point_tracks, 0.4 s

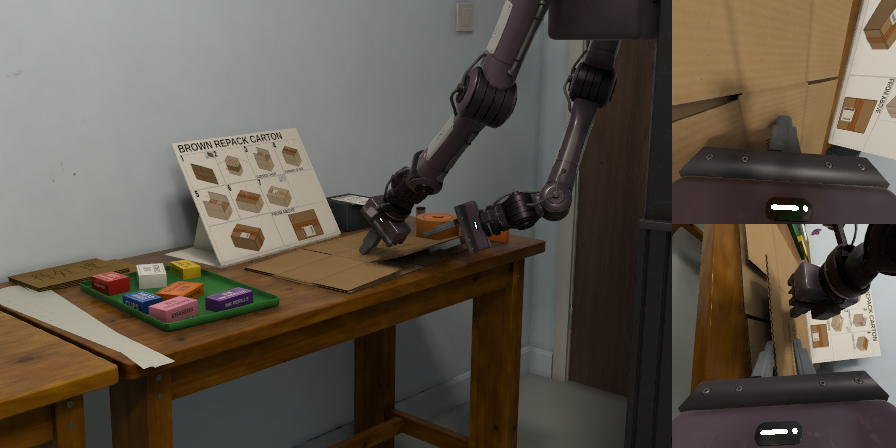R 215 38 2065, -92 32 23, -31 -95 8, 26. L 67 56 2081, -44 66 60, -55 -73 40, 0. Base. Camera 520, 0 -98 -21
0: (481.8, 222.9, 2.037)
1: (434.0, 249.7, 2.063)
2: (427.5, 230.3, 2.067)
10: (389.9, 212.2, 2.009)
11: (362.2, 244.5, 2.086)
12: (367.1, 251.1, 2.077)
base: (0.000, 0.000, 0.000)

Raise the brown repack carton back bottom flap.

0: (480.6, 222.0, 2.043)
1: (432.7, 248.2, 2.068)
2: (426.4, 229.1, 2.071)
10: (390.0, 215.3, 2.007)
11: (362.6, 248.3, 2.082)
12: (367.6, 254.8, 2.074)
